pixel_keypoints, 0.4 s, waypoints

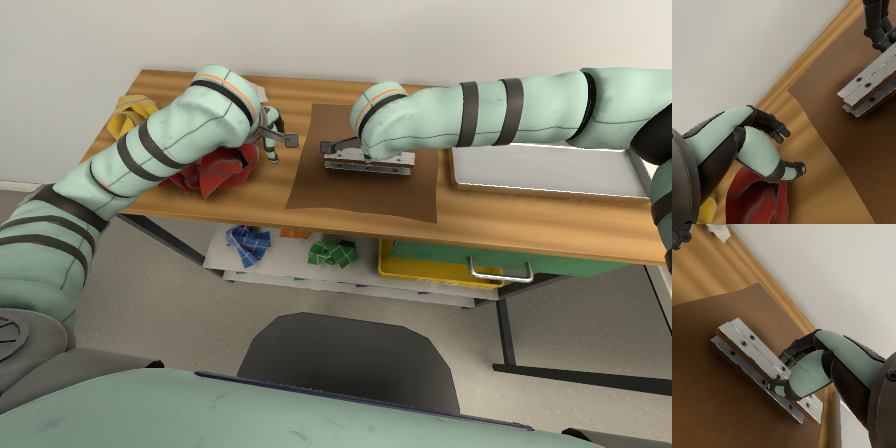R 65 -138 527, 2 43 90, 11 -90 43, 24, tips 12 23 104, 17 59 105, 3 59 105. L -116 -150 514, 2 43 90, -5 90 -43, 40, tips 13 -13 104, 18 -65 105, 3 -66 105. Base. Head 8 55. Camera 1313, -2 -43 -90

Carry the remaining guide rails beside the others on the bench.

R537328515530408518531392506t503531486i499478492m500489496 L423305500438405497442366502t500500500i500501500m500501500 B500501500 E501500
